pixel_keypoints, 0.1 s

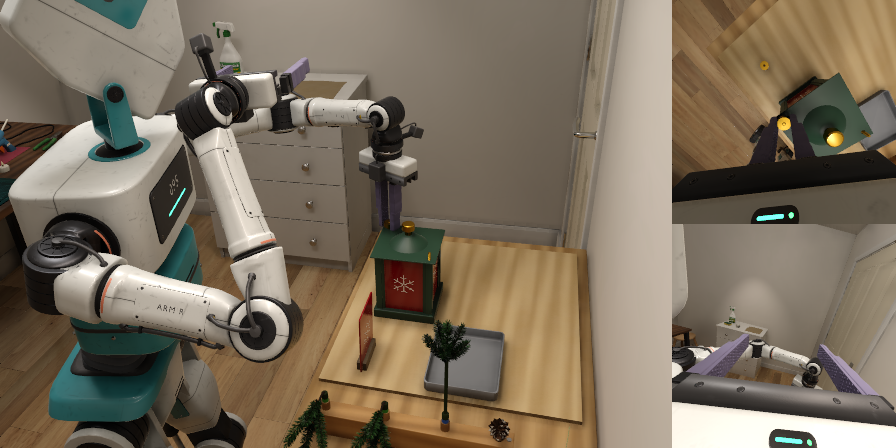R -121 -265 1103, 23 -44 87, 96 -2 -27, 128. L 121 -4 1455, 7 86 50, 71 31 -63, 22. Base. Camera 924, -7 -86 -50

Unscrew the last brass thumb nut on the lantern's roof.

R404296500 L550424500556496507548494493 B500500500
